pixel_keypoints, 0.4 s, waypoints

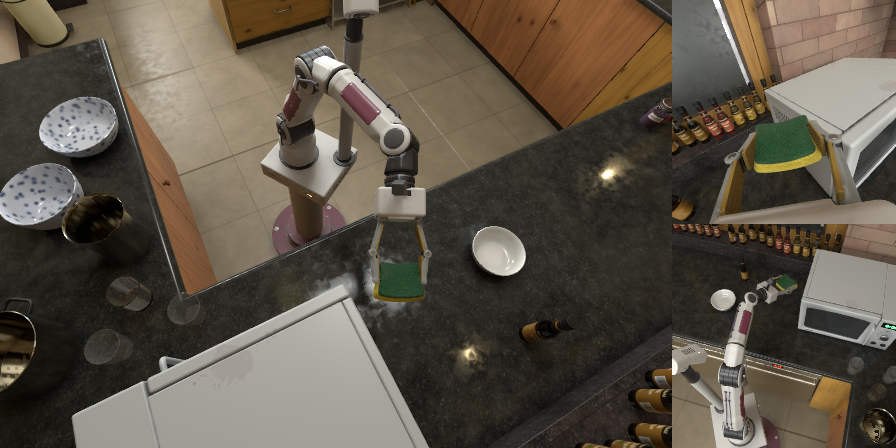R 129 106 700, -2 99 -11, -100 -3 -2, 82. Camera 2050, 3 -43 -90

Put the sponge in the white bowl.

R597479606626549626587562615
